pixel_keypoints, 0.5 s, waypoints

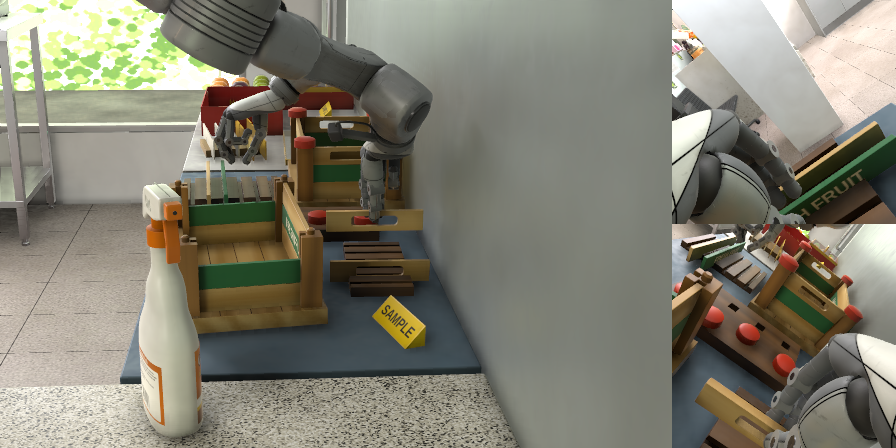R 60 -21 1401, -1 92 39, -6 -39 92, 2, tips 17 41 134, 26 59 135, 6 59 135, -11 47 60. L -192 -134 1780, -18 94 30, 97 13 19, 13, tips 16 -36 134, 25 -65 136, 7 -65 135, -11 -44 71. Base. Camera 1336, 1 -94 -33

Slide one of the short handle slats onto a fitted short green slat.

R490290491490406493488400490t501517494i498491496m500492496r500500500 L412310500412400500393396500t500501500i500500500m500500500r500500500 B500500500
